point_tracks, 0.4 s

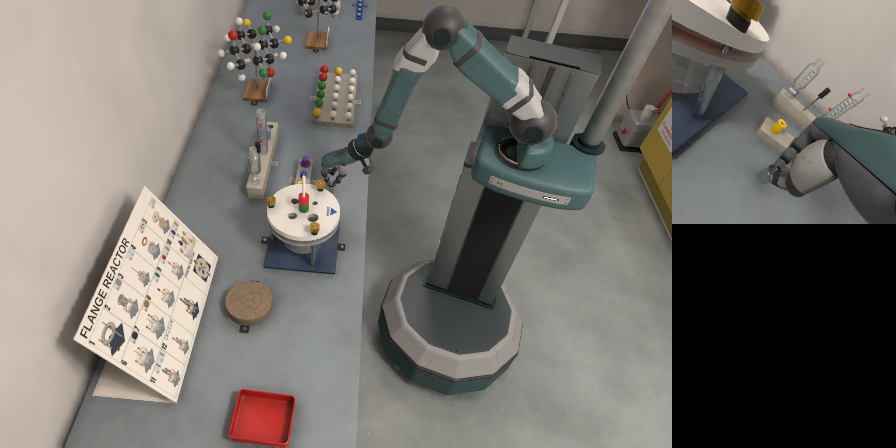R -14 -131 1622, -11 65 75, -97 -24 6, 0, tips 15 37 124, 17 54 125, 6 44 71. Base. Camera 1173, 5 -67 -74
0: (334.8, 151.6, 1.532)
1: (333.5, 181.5, 1.621)
2: (327.3, 180.0, 1.622)
3: (0.015, 0.037, 0.124)
4: (0.017, 0.054, 0.125)
5: (0.006, 0.044, 0.071)
base: (0.000, 0.000, 0.000)

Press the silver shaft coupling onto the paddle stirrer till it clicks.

0: (333.5, 133.6, 1.453)
1: (332.3, 166.1, 1.543)
2: (325.5, 164.6, 1.544)
3: (0.016, 0.042, 0.122)
4: (0.018, 0.049, 0.123)
5: (0.006, 0.044, 0.067)
base: (0.000, 0.000, 0.001)
